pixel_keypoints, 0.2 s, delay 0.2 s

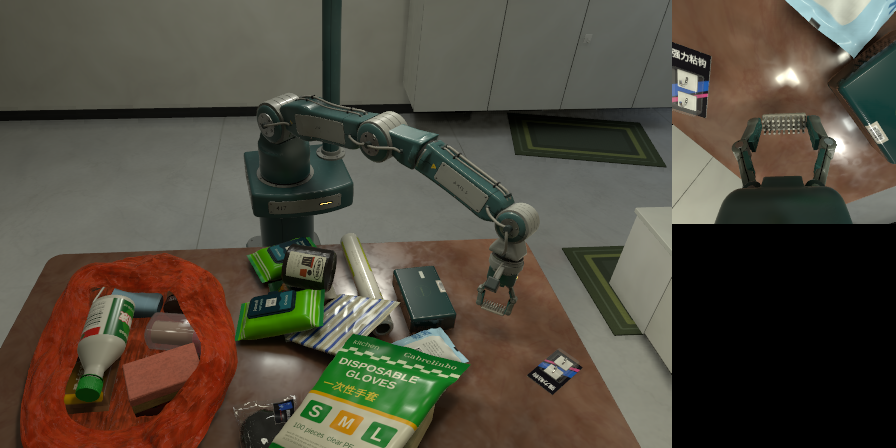R 341 177 1203, -10 89 44, -88 -29 38, 49. Base. Camera 943, 1 -80 -60

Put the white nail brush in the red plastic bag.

R661519468664601472634587468
